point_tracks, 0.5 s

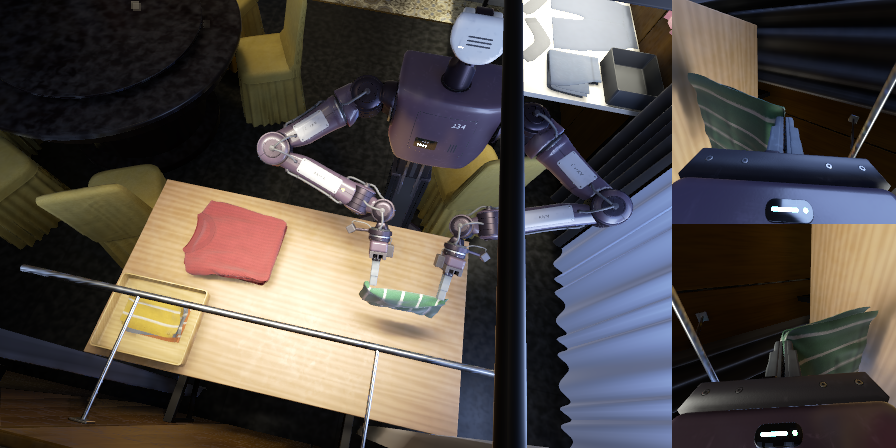R 109 167 1149, -13 99 7, 7 -6 100, 2. L 305 207 1139, -28 96 7, -6 5 -100, 2. Base. Camera 2265, 4 -45 -89
0: (378.0, 239.5, 1.141)
1: (372.4, 280.6, 1.138)
2: (372.2, 279.1, 1.160)
10: (452.4, 255.0, 1.131)
11: (440.7, 295.1, 1.128)
12: (439.2, 293.4, 1.150)
base: (0.000, 0.000, 0.000)

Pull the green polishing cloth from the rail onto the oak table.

0: (376.6, 240.9, 1.151)
1: (371.0, 281.7, 1.150)
2: (370.8, 279.8, 1.174)
10: (450.3, 256.1, 1.140)
11: (438.6, 295.9, 1.139)
12: (437.0, 293.8, 1.163)
